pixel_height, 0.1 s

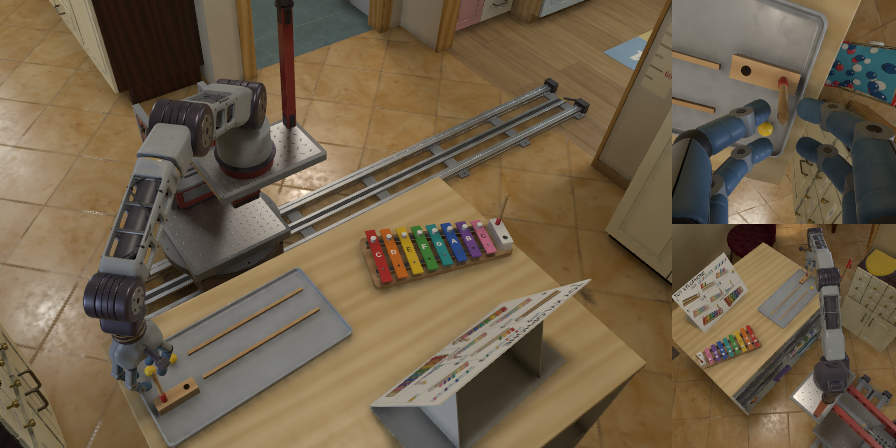R -342 1075 562, 0 100 0, -59 0 -81, 20, tips 18 -18 147, 18 18 147, -18 18 146, -18 -18 147. Base. Camera 1204, 2 75 66, 100 -2 0

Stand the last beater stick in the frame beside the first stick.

R147371129500500500491t500506500i500495500m500496500r500505500
